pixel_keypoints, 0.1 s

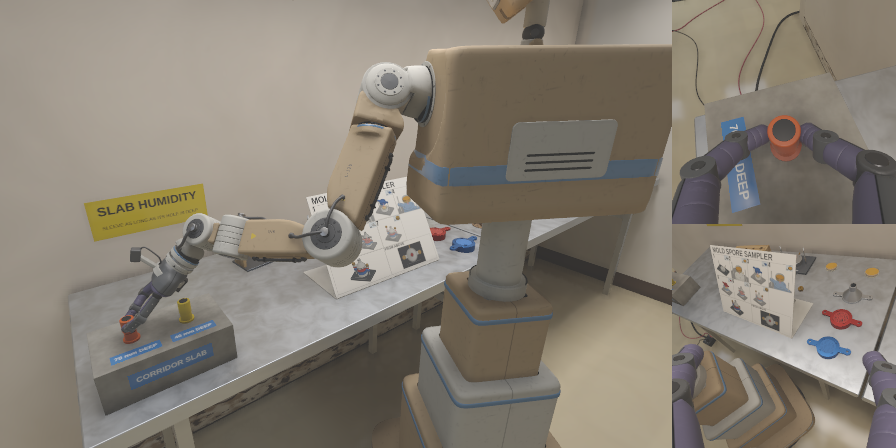R 630 -272 1077, -78 49 39, 42 -4 91, 126, tips 0 -74 146, 0 74 147. L -416 195 751, -66 75 1, -37 -33 87, 20, tips 0 19 145, 0 -18 146. Base. Camera 584, -1 -93 -37

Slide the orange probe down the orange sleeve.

R759320500 L333578502295639493294650510t500488496i500516494 B500500500
